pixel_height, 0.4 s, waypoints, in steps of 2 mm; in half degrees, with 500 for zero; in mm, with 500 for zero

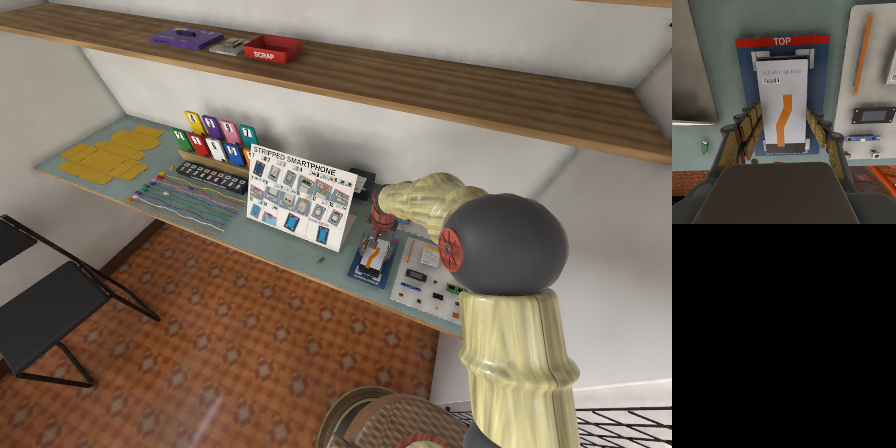R 140 764 460, 0 100 1, 92 0 -38, 71. Camera 1609, 0 79 61, 100 0 0

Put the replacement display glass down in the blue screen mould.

R374252421500500500497
